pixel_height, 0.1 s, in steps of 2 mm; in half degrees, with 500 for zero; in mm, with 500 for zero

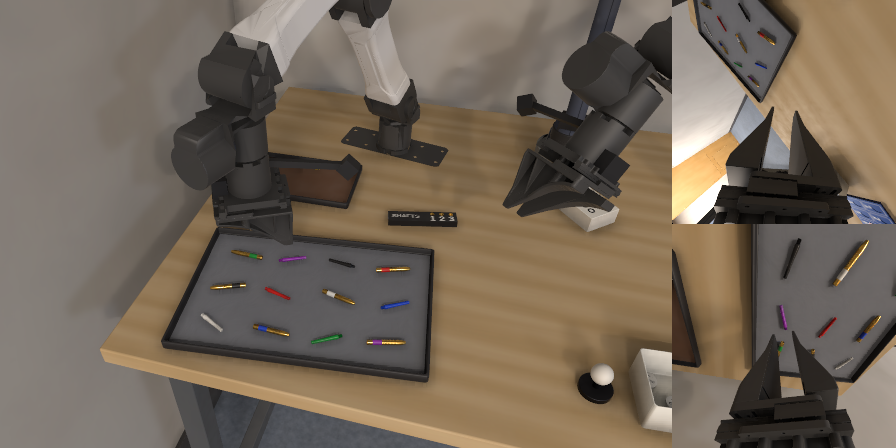R -72 539 621, 0 100 0, 20 0 -98, 22. L 238 469 598, -54 78 -31, 79 60 13, 26. Camera 1398, 0 64 77, 100 0 0

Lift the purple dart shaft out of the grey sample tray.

R286240424501502500500 L531197470500488529500
